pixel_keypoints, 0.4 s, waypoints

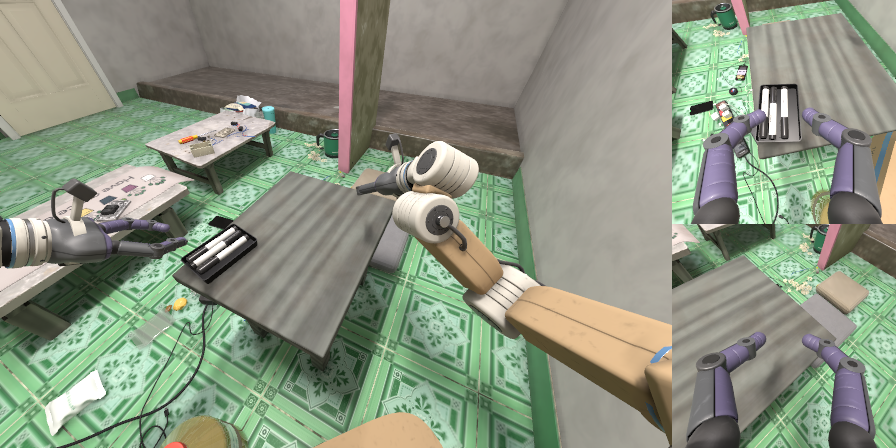R 92 -89 571, -28 -5 96, 93 -25 26, 41, tips 0 -29 146, 0 29 146. L -308 20 434, 46 -2 89, 81 41 -41, 42, tips 0 29 146, 0 -29 147. Camera 884, 0 -71 -70

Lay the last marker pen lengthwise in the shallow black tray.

done
